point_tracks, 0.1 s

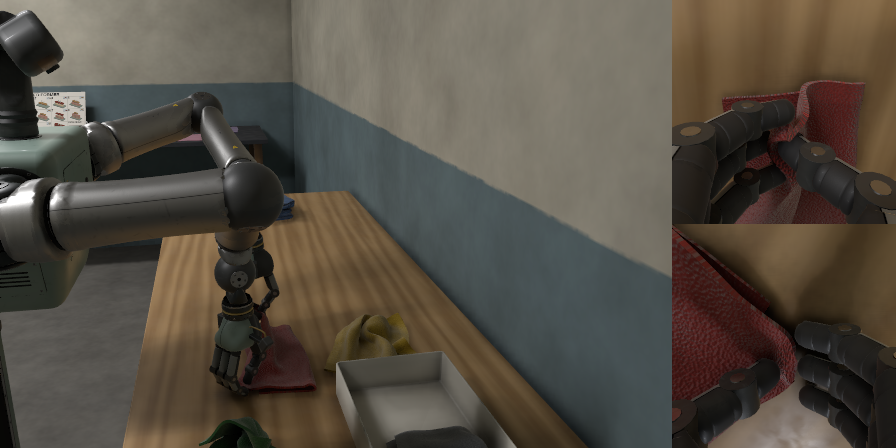R -185 312 1240, 2 95 31, -66 24 -71, 10, tips 0 -12 141, 23 16 145, 0 16 145, -23 16 145. L -177 195 1430, 8 95 31, 98 -14 16, 2, tips 0 6 143, 23 -3 144, 0 -14 148, -23 -3 145. Base. Camera 674, 0 -96 -29
0: (238.1, 325.8, 1.202)
1: (247.7, 376.9, 1.251)
2: (236.1, 383.4, 1.229)
3: (0.000, -0.012, 0.141)
4: (0.023, 0.016, 0.145)
5: (0.000, 0.016, 0.145)
6: (-0.023, 0.016, 0.145)
10: (251.4, 259.6, 1.393)
11: (262.7, 307.5, 1.432)
12: (253.1, 309.0, 1.429)
13: (0.000, 0.006, 0.143)
14: (0.023, -0.003, 0.144)
15: (0.000, -0.014, 0.148)
16: (-0.023, -0.003, 0.145)
base: (0.000, 0.000, 0.000)

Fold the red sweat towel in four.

0: (239.3, 326.2, 1.205)
1: (246.9, 378.3, 1.250)
2: (239.2, 382.6, 1.235)
3: (0.000, -0.007, 0.140)
4: (0.023, 0.013, 0.144)
5: (0.000, 0.012, 0.144)
6: (-0.023, 0.011, 0.145)
10: (251.3, 259.5, 1.393)
11: (262.2, 307.5, 1.432)
12: (253.5, 308.9, 1.429)
13: (0.000, -0.003, 0.138)
14: (0.023, -0.002, 0.144)
15: (0.000, -0.001, 0.144)
16: (-0.023, -0.001, 0.144)
